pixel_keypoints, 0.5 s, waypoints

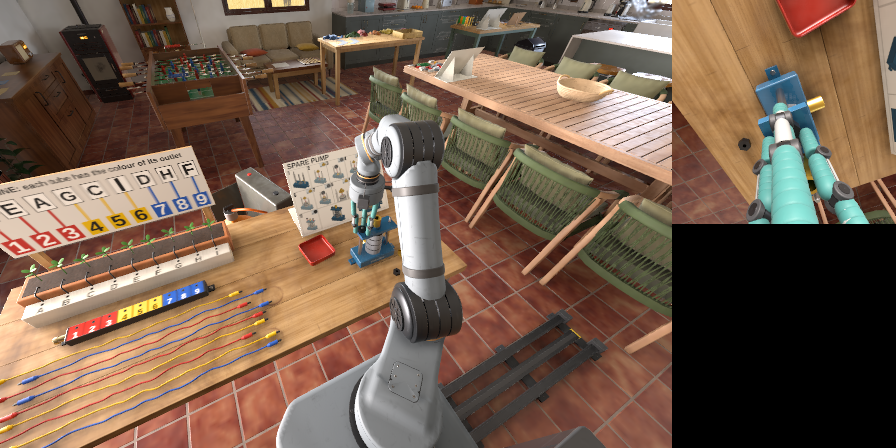R 89 13 891, 0 71 70, -73 -48 48, 32. Camera 807, 0 -71 -70

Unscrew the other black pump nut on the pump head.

R528463502524512495526496507
